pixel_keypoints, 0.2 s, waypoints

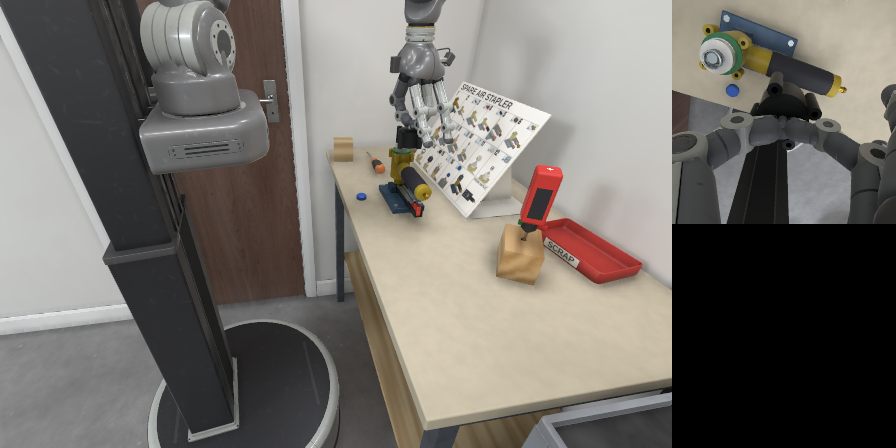R 177 -233 791, 2 84 54, 43 48 -76, 2, tips 0 -15 158, 30 97 176, 0 11 160, -30 103 173. Base. Camera 1295, -1 -84 -54

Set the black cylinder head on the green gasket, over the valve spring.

R576258550568337542573338551t500507495i500501500m500487492r500504497 B500500500
